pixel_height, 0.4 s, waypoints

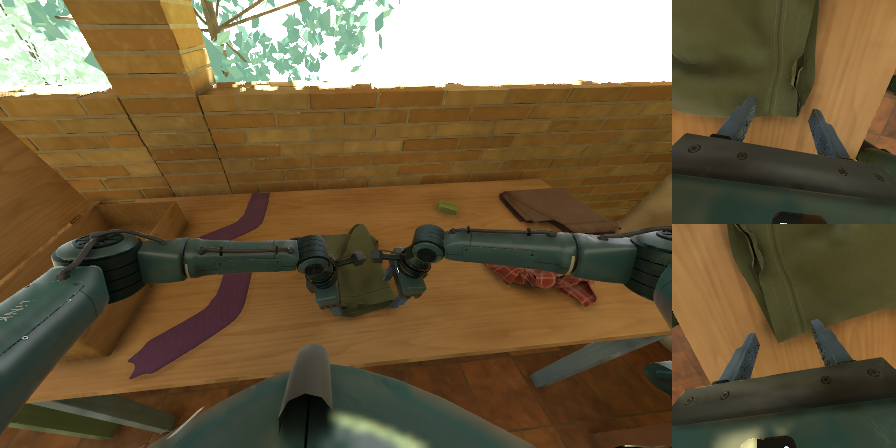R 148 533 327, -18 98 10, -10 -11 99, 67. L 2 531 307, 23 96 14, 9 12 -99, 67. Base. Head -5 42. Camera 590, 0 67 74, 100 0 0

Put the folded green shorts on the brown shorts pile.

R388294019 L339303021 B500500500
